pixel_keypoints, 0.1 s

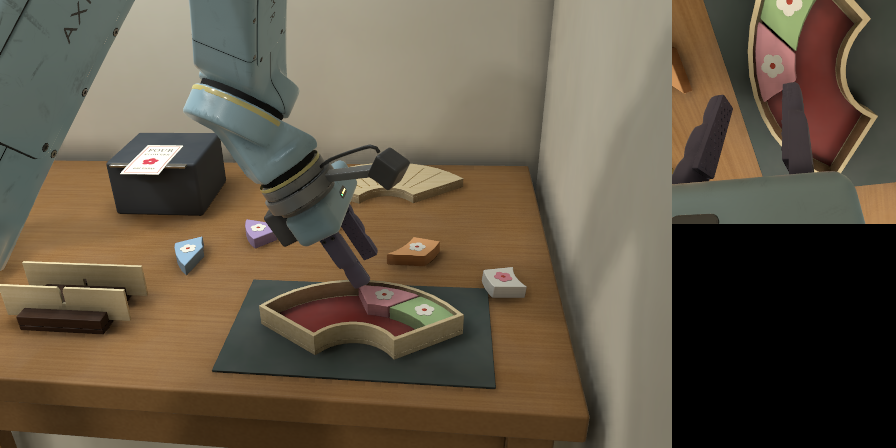R 20 45 654, 53 79 31, -19 47 -86, 42. Camera 403, -5 -88 -47

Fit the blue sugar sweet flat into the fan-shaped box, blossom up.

R422412505490526528496574529
